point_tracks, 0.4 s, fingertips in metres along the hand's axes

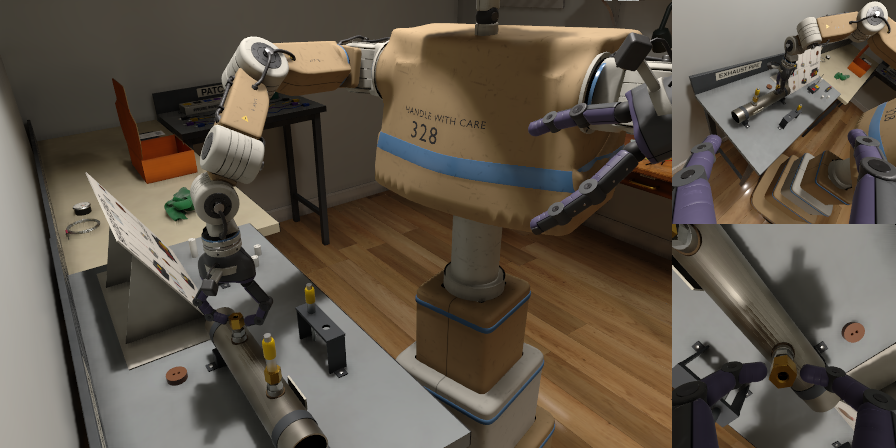R -169 171 892, 6 89 44, -98 -2 18, 29, tips 0 -24 130, 0 22 130. L 217 -56 549, -68 35 64, 22 -74 64, 126, tips 0 75 146, 0 -74 147. Base. Camera 660, -6 -90 -44
0: (225.0, 262.6, 0.839)
1: (249.4, 324.2, 0.888)
2: (221.8, 322.6, 0.897)
3 thumb: (0.000, -0.024, 0.130)
4 index: (0.000, 0.022, 0.130)
10: (666.3, 113.9, 0.472)
11: (539.9, 126.4, 0.596)
12: (544.0, 220.6, 0.503)
13 thumb: (0.000, 0.075, 0.146)
14 index: (0.000, -0.074, 0.147)
base: (0.000, 0.000, 0.000)

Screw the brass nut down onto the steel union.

0: (225.3, 263.0, 0.839)
1: (245.9, 325.6, 0.886)
2: (226.2, 321.7, 0.899)
3 thumb: (0.000, -0.020, 0.130)
4 index: (0.000, 0.015, 0.131)
10: (666.2, 113.8, 0.473)
11: (539.9, 126.4, 0.596)
12: (544.0, 220.5, 0.503)
